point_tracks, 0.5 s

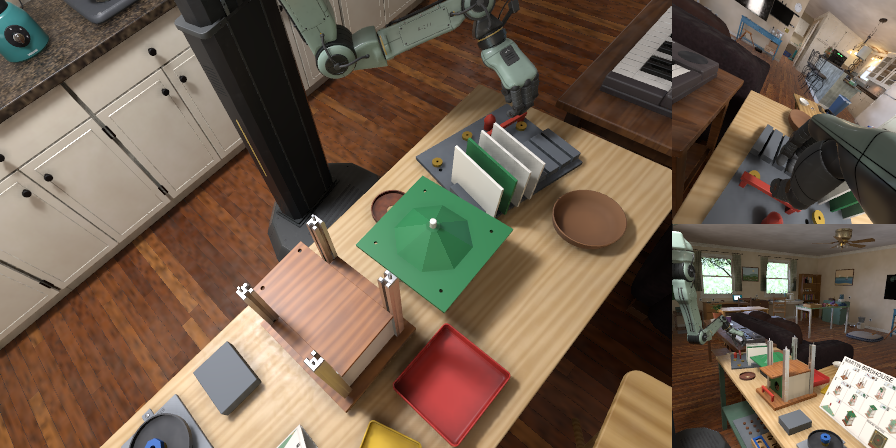R 462 -316 1033, 29 50 81, 46 67 -58, 22, tips 20 36 148, 27 77 150, 5 77 150, -16 78 145. Base. Camera 915, -18 -50 -85
0: (518.3, 61.2, 0.936)
1: (508.9, 96.0, 1.045)
2: (520.5, 104.1, 1.021)
3: (0.020, 0.036, 0.148)
4: (0.027, 0.077, 0.150)
5: (0.005, 0.077, 0.150)
6: (-0.016, 0.078, 0.145)
base: (0.000, 0.000, 0.000)

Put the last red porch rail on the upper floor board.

0: (515.7, 62.0, 0.947)
1: (507.2, 96.0, 1.057)
2: (518.8, 103.8, 1.033)
3: (0.020, 0.036, 0.149)
4: (0.027, 0.076, 0.150)
